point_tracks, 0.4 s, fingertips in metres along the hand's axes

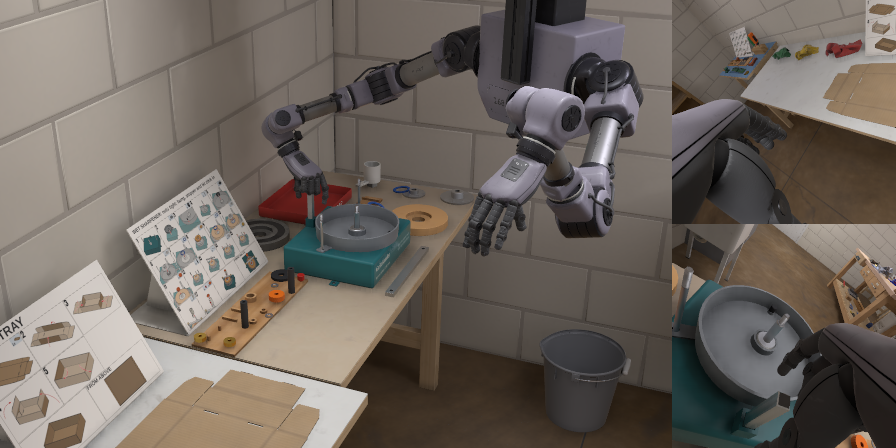R -72 -75 2568, 2 91 42, 79 25 -56, 47, tips 15 4 124, 24 88 126, 5 43 74, -11 41 66, -27 38 59. L 273 17 1531, 1 90 43, 80 -26 53, 96, tips 15 12 123, 26 -105 124, 5 -106 125, -16 -106 122, -40 -102 103. Base. Camera 1202, -1 -90 -43
0: (308.1, 156.9, 2.517)
1: (300.5, 193.8, 2.586)
2: (318.8, 199.2, 2.549)
3 thumb: (0.015, 0.004, 0.124)
4 index: (0.024, 0.088, 0.126)
5 middle: (0.005, 0.043, 0.074)
6 ring: (-0.011, 0.041, 0.066)
7 little: (-0.027, 0.038, 0.059)
10: (500.9, 166.9, 1.480)
11: (519.9, 223.8, 1.562)
12: (471.4, 242.3, 1.500)
13 thumb: (0.015, 0.012, 0.123)
14 index: (0.026, -0.105, 0.124)
15 middle: (0.005, -0.106, 0.125)
16 ring: (-0.016, -0.106, 0.122)
17 little: (-0.040, -0.102, 0.103)
base: (0.000, 0.000, 0.000)

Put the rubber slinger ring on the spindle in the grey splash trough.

0: (307.3, 148.7, 2.506)
1: (300.1, 186.0, 2.576)
2: (318.1, 191.3, 2.538)
4 index: (0.024, 0.089, 0.126)
6 ring: (-0.012, 0.040, 0.066)
